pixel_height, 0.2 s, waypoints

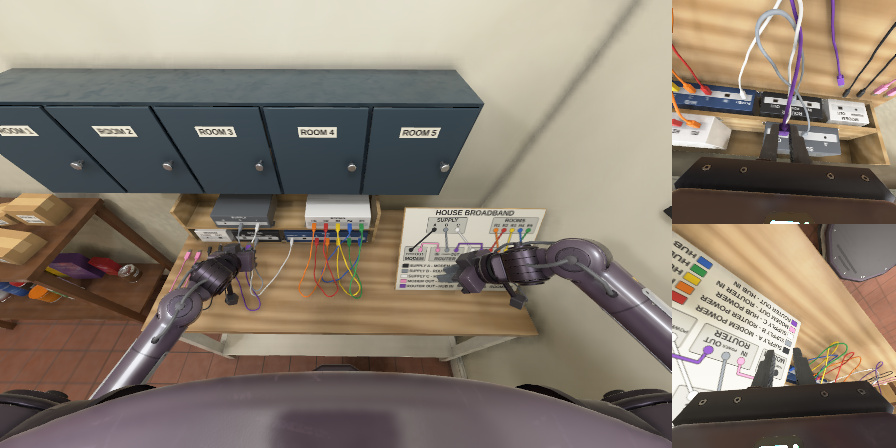R 308 585 276, -32 89 32, -71 0 -70, 25. L -278 601 362, -3 68 73, -100 0 -4, 14. Base. Head 0 52. Camera 769, 0 79 61, 100 0 0

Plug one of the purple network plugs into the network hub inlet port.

R445273183500500500500 L276242168500501500486 B500500500 E502501
